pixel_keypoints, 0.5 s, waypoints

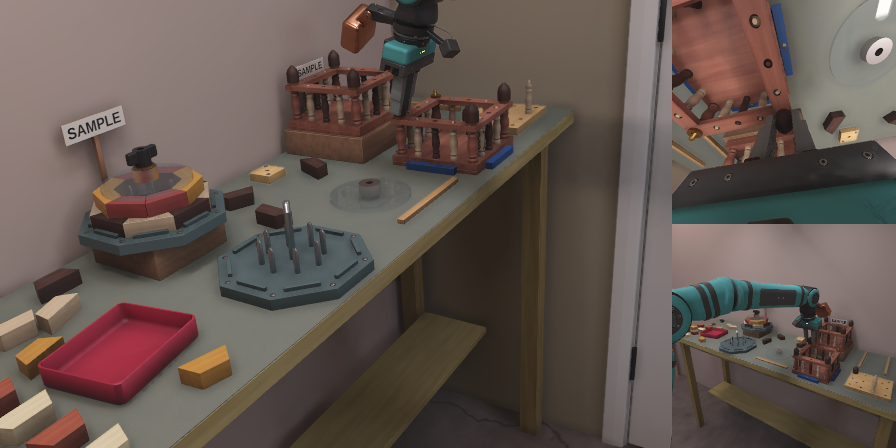R 116 -213 1317, -11 84 53, -56 39 -73, 22. Camera 1324, -9 -91 -41

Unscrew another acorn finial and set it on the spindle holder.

R573220523560320496566323507
